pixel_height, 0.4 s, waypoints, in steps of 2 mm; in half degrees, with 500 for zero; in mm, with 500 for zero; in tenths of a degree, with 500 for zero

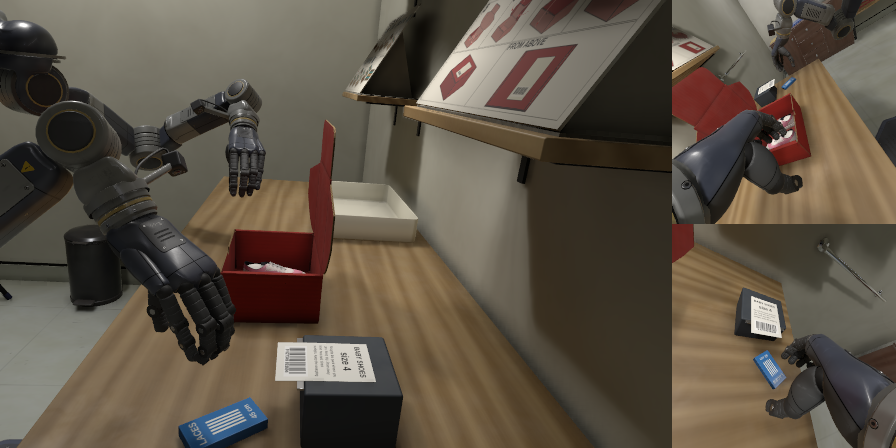R -144 282 443, 4 100 4, 91 -2 -42, 68, tips 15 5 124, 21 89 126, 4 88 125, -13 89 122, -28 91 109. L -199 231 927, -3 98 -19, -31 17 94, 69, tips 15 -5 124, 21 -89 126, 4 -89 125, -12 -89 122, -27 -88 110. Base. Camera 1193, 3 30 95, 100 -9 0

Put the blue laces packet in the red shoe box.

R229363446497554506501t500500500i500500500m500500500r500500500l500500500 L233188481500500500501t500499500i500500500m500499500r500500500l499496499 B500500500
